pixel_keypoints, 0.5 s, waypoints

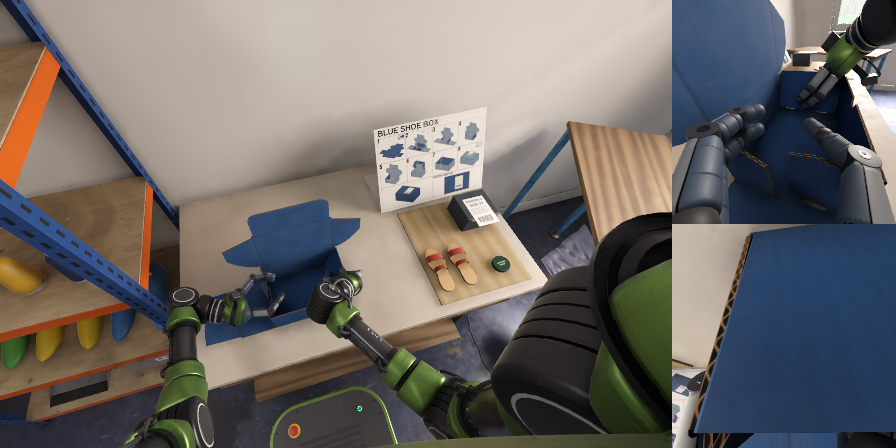R 10 160 953, -14 -2 99, -96 25 -13, 37, tips 0 -27 144, 12 31 146, -12 24 147. L -173 179 875, 80 -38 47, 56 76 -34, 42, tips 0 30 145, 12 -29 147, -12 -29 147. Base. Head -16 56. Camera 928, 0 -56 -83

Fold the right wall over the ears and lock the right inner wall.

R510588501510573500497578503t500503499i500494499m500489497 L399627508445610505433580507t500501501i500500500m500501500 B500500500 E500500
